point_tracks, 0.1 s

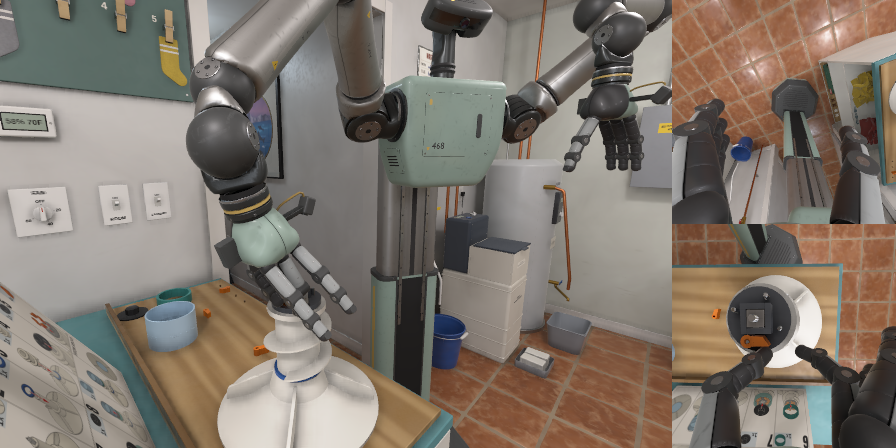R -72 111 458, 23 87 44, 75 13 -65, 25, tips 0 -22 145, 23 102 129, 0 21 146, -23 98 134. L 530 -123 640, 1 98 20, -96 7 -28, 126, tips 0 76 145, 23 -74 147, 0 -74 147, -23 -74 147. Base. Camera 425, -1 -98 -20
0: (257.3, 228.6, 0.405)
1: (275.5, 295.6, 0.473)
2: (295.9, 304.7, 0.443)
3: (0.000, -0.022, 0.145)
4: (0.023, 0.102, 0.129)
5: (0.000, 0.021, 0.146)
6: (-0.023, 0.098, 0.134)
10: (606.8, 99.4, 0.616)
11: (569.9, 162.8, 0.620)
12: (622.6, 161.8, 0.661)
13: (0.000, 0.076, 0.145)
14: (0.023, -0.074, 0.147)
15: (0.000, -0.074, 0.147)
16: (-0.023, -0.074, 0.147)
base: (0.000, 0.000, 0.000)

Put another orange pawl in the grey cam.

0: (255.7, 226.2, 0.403)
1: (274.2, 293.8, 0.471)
2: (294.6, 302.8, 0.441)
3: (0.000, -0.023, 0.145)
6: (-0.023, 0.102, 0.129)
10: (606.9, 99.5, 0.616)
11: (570.0, 162.8, 0.620)
12: (622.7, 161.9, 0.661)
